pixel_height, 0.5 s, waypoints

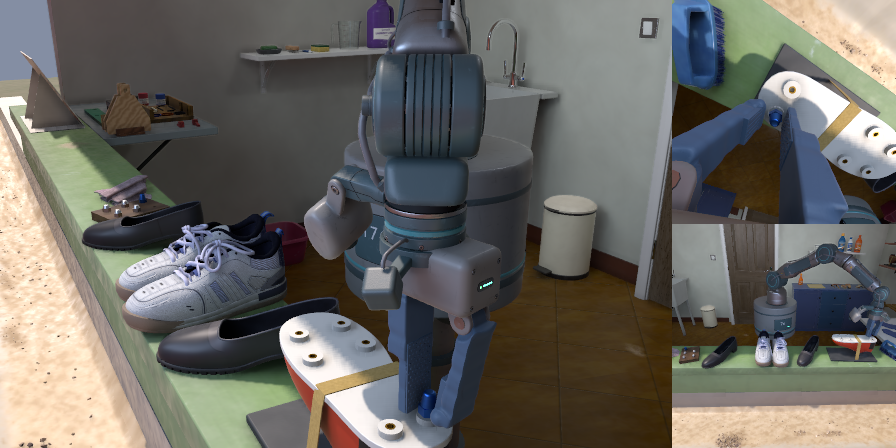R 68 326 491, 1 100 1, -66 0 75, 24. Base. Camera 470, 0 33 95, 100 1 0

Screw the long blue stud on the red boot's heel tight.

R421398142500478500484 B500500500
